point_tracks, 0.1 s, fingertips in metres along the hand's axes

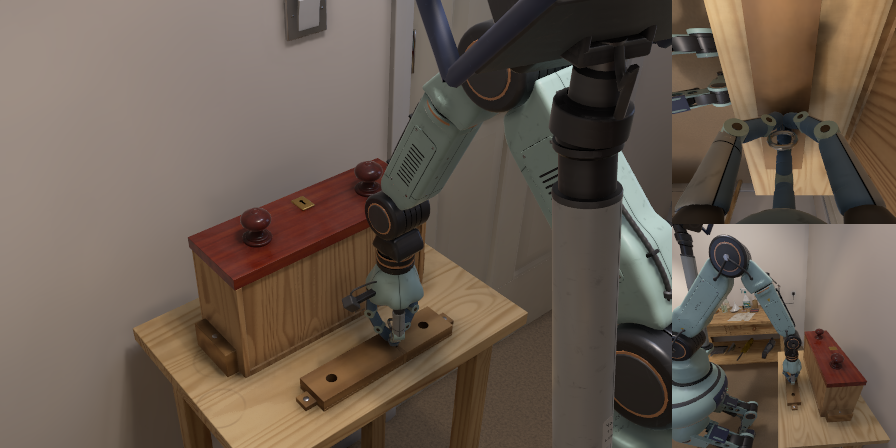R 95 185 1318, 1 82 57, -13 -57 81, 0, tips 0 -9 146, 6 3 146, -7 5 146. Base. Camera 1673, -1 -82 -58
0: (393.7, 277.4, 1.250)
1: (392.8, 337.5, 1.310)
2: (390.5, 329.2, 1.327)
3 thumb: (0.000, -0.009, 0.146)
4 index: (0.006, 0.003, 0.146)
5 middle: (-0.007, 0.005, 0.146)
base: (0.000, 0.000, 0.000)

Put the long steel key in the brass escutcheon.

0: (394.0, 270.7, 1.242)
1: (393.0, 331.4, 1.303)
2: (390.7, 323.3, 1.319)
3 thumb: (0.000, -0.001, 0.142)
4 index: (-0.004, -0.002, 0.140)
5 middle: (0.003, -0.001, 0.140)
